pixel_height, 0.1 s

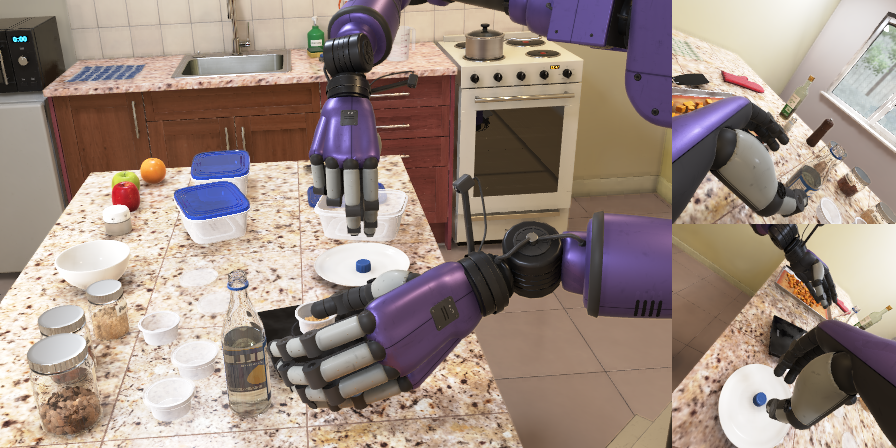R 29 616 1413, -1 100 0, -6 0 -100, 46, tips 26 46 218, 41 118 220, 11 118 219, -17 71 114, -37 68 103. L -66 577 927, -85 38 37, 40 -1 92, 100, tips 26 -18 217, 37 -145 220, 7 -145 219, -22 -146 213, -48 -149 191. Camera 740, -2 41 91, 100 4 0

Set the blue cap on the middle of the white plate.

R361213133500500499499t500500500i500500500m500500500r500500501l500501501 L305330163500500500500t500500500i500500500m500500500r500500500l500500500
